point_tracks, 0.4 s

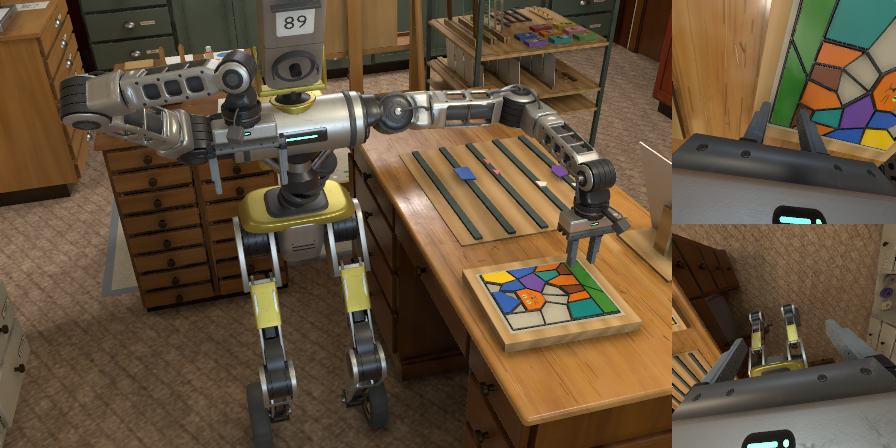R -156 -78 1213, 5 84 54, -98 16 -16, 110. L 537 77 1442, 6 84 54, -97 17 -16, 38. Base. Camera 931, -5 -84 -54
0: (242.2, 120.3, 1.148)
1: (285.1, 175.4, 1.223)
2: (214.9, 185.7, 1.203)
10: (588.4, 211.6, 1.378)
11: (568.0, 260.5, 1.438)
12: (592.0, 255.8, 1.447)
base: (0.000, 0.000, 0.000)

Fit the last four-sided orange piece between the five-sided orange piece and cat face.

0: (242.2, 120.1, 1.148)
1: (285.1, 175.2, 1.223)
2: (214.9, 185.6, 1.203)
10: (577.2, 186.0, 1.453)
11: (557.1, 237.2, 1.500)
12: (581.7, 225.5, 1.535)
